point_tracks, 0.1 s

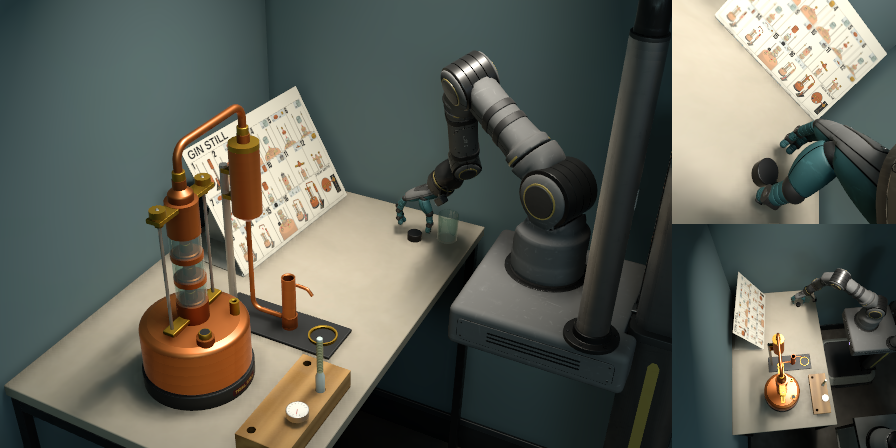R 181 0 2013, -1 86 52, -81 -31 50, 58, tips 13 4 105, 18 74 105, 3 75 105. Base. Camera 1841, 0 -85 -53
0: (416.6, 177.0, 1.951)
1: (428.3, 228.2, 1.994)
2: (399.4, 217.9, 2.033)
3: (0.013, 0.004, 0.105)
4: (0.018, 0.074, 0.105)
5: (0.003, 0.075, 0.105)
base: (0.000, 0.000, 0.000)

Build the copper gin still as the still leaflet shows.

0: (416.7, 178.4, 1.953)
1: (428.4, 229.5, 1.996)
2: (399.5, 218.9, 2.035)
3: (0.013, 0.004, 0.104)
5: (0.004, 0.075, 0.105)
